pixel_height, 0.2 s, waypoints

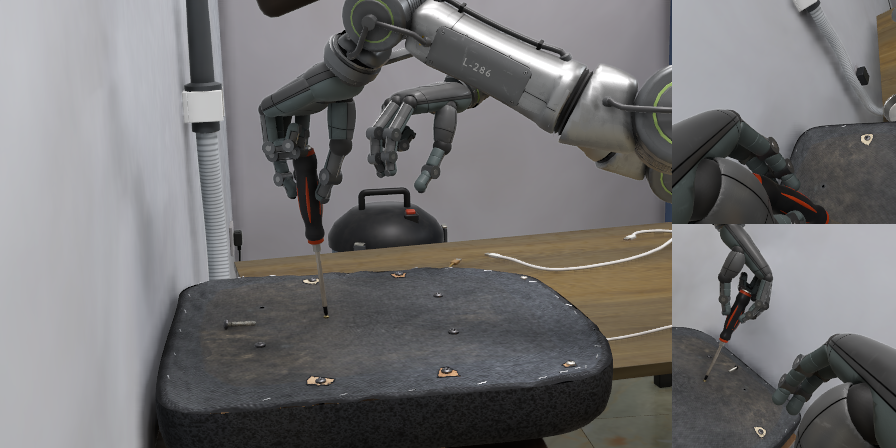R 84 298 1537, -33 87 -37, -78 -47 -42, 44, tips 18 24 148, 28 86 149, 8 86 149, -12 48 79, -26 47 71. L -41 263 1298, -10 100 3, 72 9 -69, 19, tips 18 -38 147, 28 -73 149, 6 -76 149, -11 -48 74, -25 -47 67. Camera 672, -1 23 97, 100 4 0

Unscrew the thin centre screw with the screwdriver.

R404172374499500500501t500500500m500501499r500500499l500500500 L314190404501473500486t502475491i498511496m500513494r500500497l500499497
